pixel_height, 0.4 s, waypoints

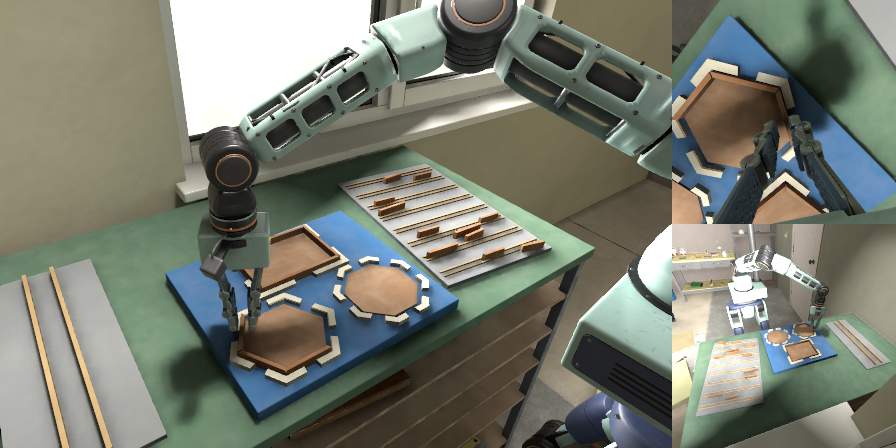R -128 548 552, -1 100 1, -100 0 -10, 17. Base. Camera 620, 2 55 83, 100 -4 0

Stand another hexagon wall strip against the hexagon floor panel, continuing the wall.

R295265086499533499500 B500500500
